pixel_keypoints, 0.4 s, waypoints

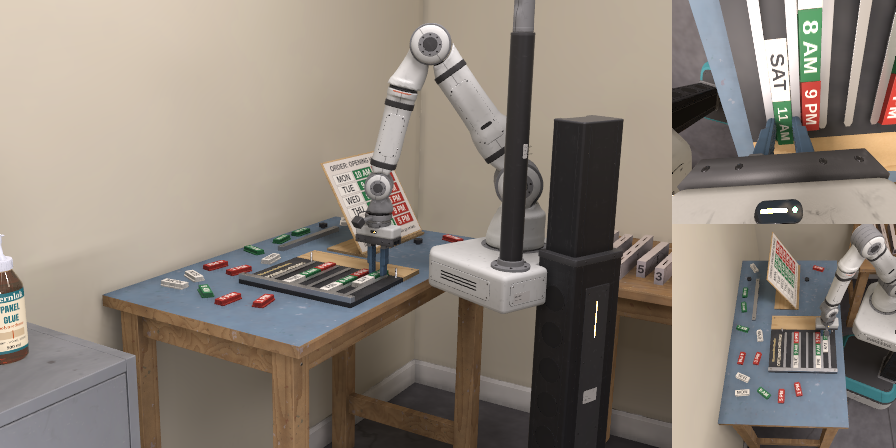R 109 119 2205, 0 97 24, -83 -14 54, 23. Base. Camera 669, 0 -97 -24

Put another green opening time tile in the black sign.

R536503491539572494532570488 B500500500
